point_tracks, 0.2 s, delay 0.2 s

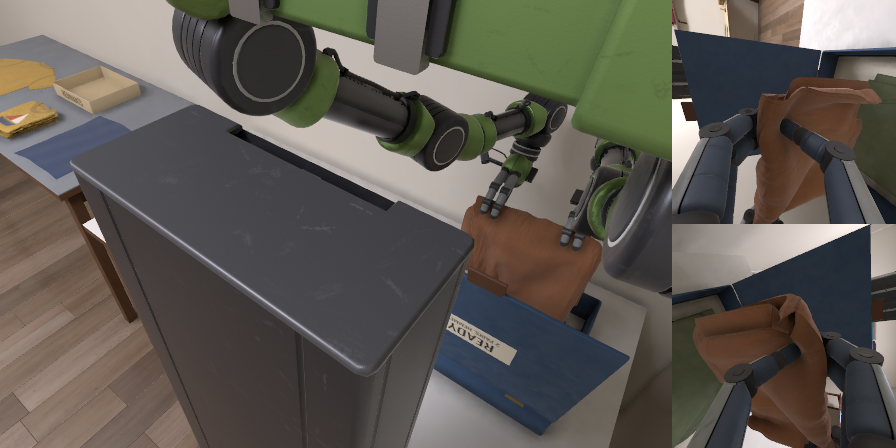R 472 49 886, -55 80 -23, -43 -51 -75, 3, tips 0 9 139, 12 29 146, -12 29 146. L 336 -24 962, -53 83 -15, 30 36 88, 3, tips 0 3 142, 12 -18 147, -12 -16 147. Base. Camera 965, 2 -74 -67
0: (596.3, 200.2, 0.914)
1: (571.4, 250.3, 0.895)
2: (571.1, 244.9, 0.878)
3: (0.000, 0.009, 0.139)
4: (0.012, 0.029, 0.146)
5: (-0.012, 0.029, 0.146)
10: (515.9, 166.9, 0.981)
11: (489.8, 213.9, 0.972)
12: (489.8, 209.8, 0.952)
13: (0.000, 0.003, 0.142)
14: (0.012, -0.018, 0.147)
15: (-0.012, -0.016, 0.147)
base: (0.000, 0.000, 0.000)

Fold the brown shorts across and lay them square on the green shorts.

0: (590.9, 211.6, 0.917)
1: (566.7, 259.5, 0.887)
2: (566.7, 254.1, 0.873)
3: (0.000, 0.019, 0.133)
4: (0.012, 0.013, 0.142)
5: (-0.012, 0.014, 0.141)
10: (510.6, 177.8, 0.984)
11: (484.3, 222.7, 0.965)
12: (484.7, 218.5, 0.948)
13: (0.000, -0.015, 0.132)
14: (0.012, 0.000, 0.139)
15: (-0.012, 0.003, 0.139)
